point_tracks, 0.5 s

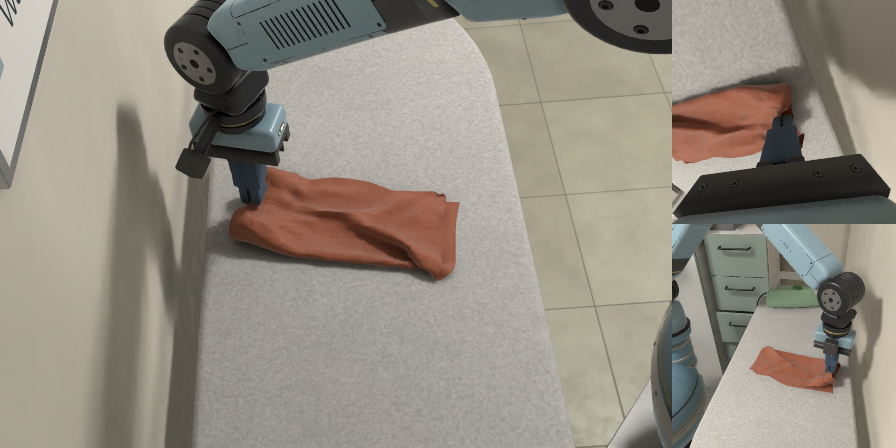R -97 -41 1051, 7 63 78, -97 -15 21, 2. Camera 1704, -7 -63 -77
0: (235.5, 113.8, 0.958)
1: (260.9, 189.4, 1.049)
2: (243.1, 186.7, 1.053)

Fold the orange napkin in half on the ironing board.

0: (247.5, 115.3, 0.984)
1: (270.5, 188.8, 1.075)
2: (254.6, 186.4, 1.079)
